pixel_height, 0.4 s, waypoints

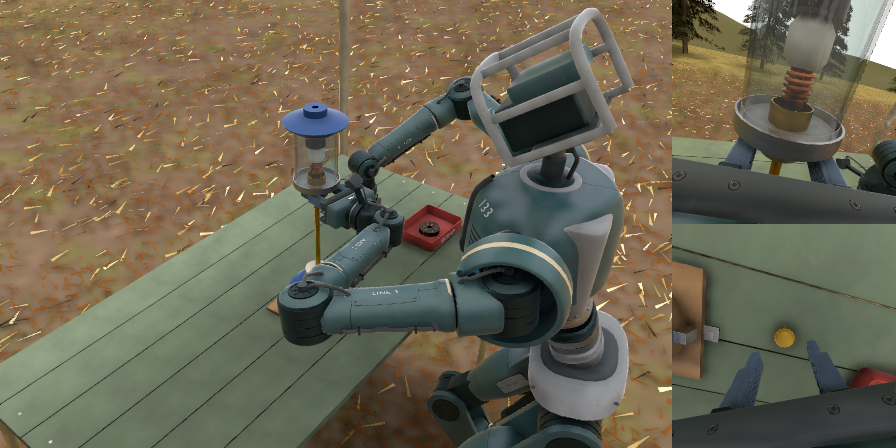R 67 946 1348, 0 100 -1, 17 1 98, 50. L -43 693 1167, -68 0 73, 73 0 68, 46. Base. Camera 1015, 0 56 83, 100 0 0

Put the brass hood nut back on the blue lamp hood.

R361248029500501501500 L316199293500500500490 B500500500
